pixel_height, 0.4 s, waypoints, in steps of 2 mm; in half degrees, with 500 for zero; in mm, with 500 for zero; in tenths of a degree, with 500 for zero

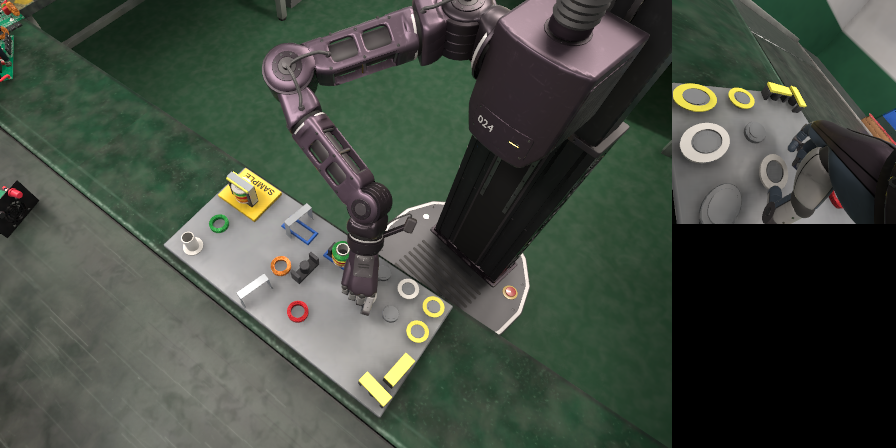R 56 829 305, 0 100 0, -12 0 -99, 31, tips 13 9 91, 13 70 91, 5 37 63, -8 33 56, -18 33 50. Base. Camera 1617, 0 87 48, 100 0 0

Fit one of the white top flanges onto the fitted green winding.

R364295386500500500501t499500500i500500500m500500500r500500499l500500500 B500500500
